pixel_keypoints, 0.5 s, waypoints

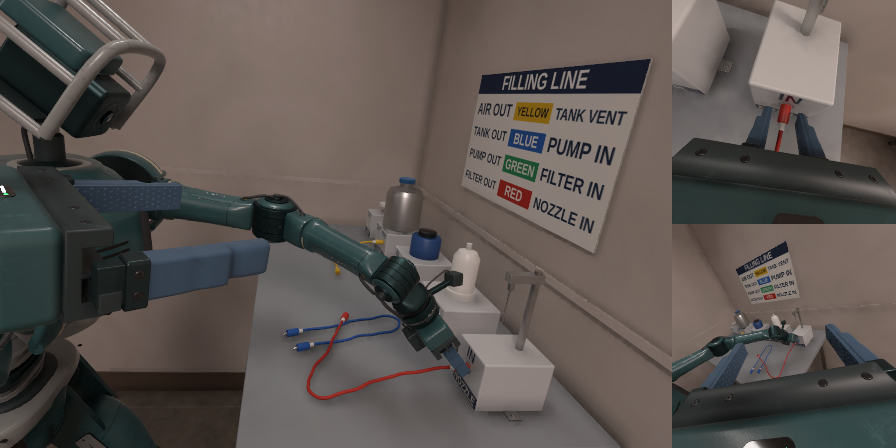R -94 -1 285, 70 -7 71, 68 35 -64, 110. L 217 247 742, 58 75 32, 15 29 -94, 34. Base. Camera 495, 10 -95 -29

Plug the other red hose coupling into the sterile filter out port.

R139520499 L558600509595667545577645535 B500501500
